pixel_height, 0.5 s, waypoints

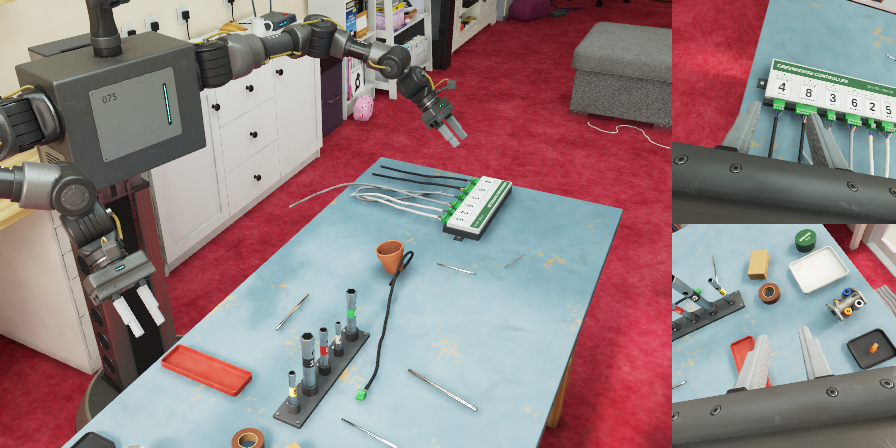R -345 766 927, 52 71 -48, -68 0 -74, 33. L 339 815 1796, 63 70 -34, -48 1 -87, 51. Base. Camera 966, -1 52 85, 100 2 0

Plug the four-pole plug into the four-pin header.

R147323200 L457132167500500500500 B500500500
